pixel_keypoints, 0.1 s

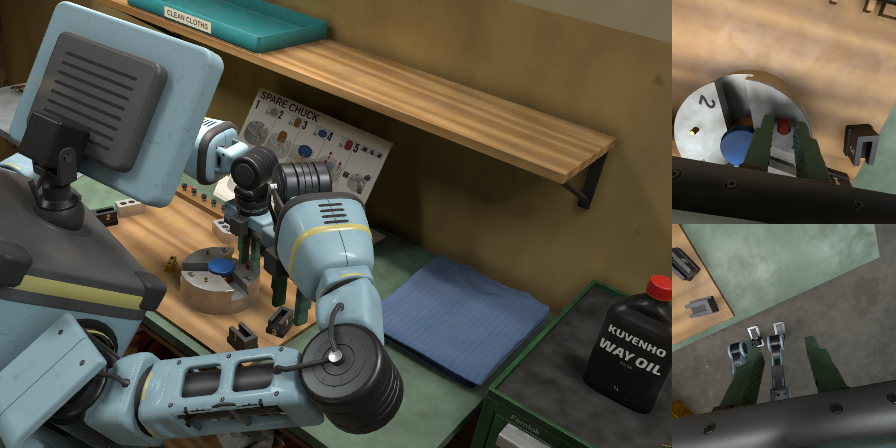R -71 128 1086, -11 86 50, 64 45 -63, 45. L -175 74 1439, -11 86 50, 75 40 -52, 24. Base. Camera 893, 11 -86 -50

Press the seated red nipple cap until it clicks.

L416474499
